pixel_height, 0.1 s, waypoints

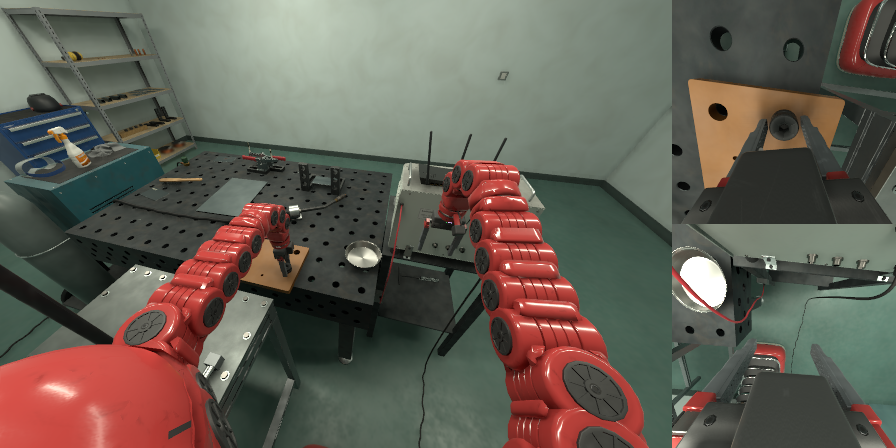R 315 526 486, 0 100 0, 97 0 -25, 80. L -194 703 550, 0 100 0, -3 0 -100, 48. Camera 741, 0 65 76, 100 0 0

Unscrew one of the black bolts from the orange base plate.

R434248214500500500500 L285267038501569500482
